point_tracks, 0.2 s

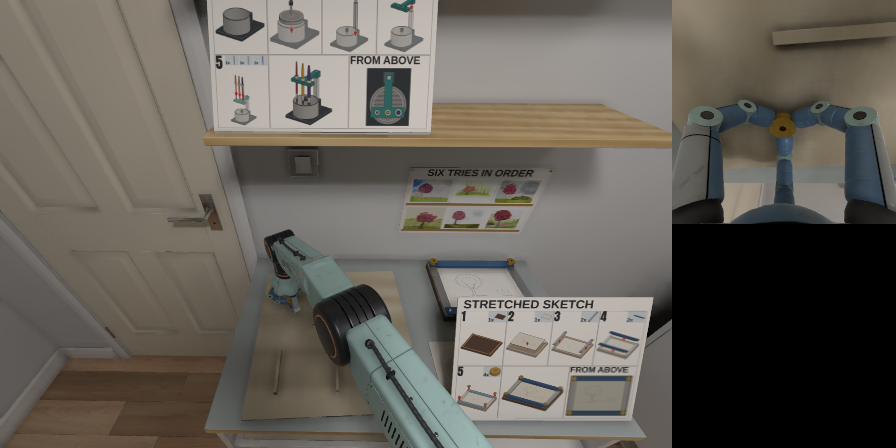R -144 252 904, -1 77 64, -52 54 -66, 20, tips 0 -19 132, 15 9 131, -15 9 131. Base. Camera 771, 0 -78 -63
0: (285.8, 277.5, 0.828)
1: (293.6, 297.4, 0.918)
2: (285.7, 306.6, 0.891)
3: (0.000, -0.019, 0.132)
4: (0.015, 0.009, 0.131)
5: (-0.015, 0.009, 0.131)
base: (0.000, 0.000, 0.000)

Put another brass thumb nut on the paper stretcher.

0: (285.4, 275.2, 0.822)
1: (291.9, 297.2, 0.907)
2: (286.8, 303.0, 0.890)
3: (0.000, -0.013, 0.128)
4: (0.007, 0.003, 0.126)
5: (-0.007, 0.003, 0.126)
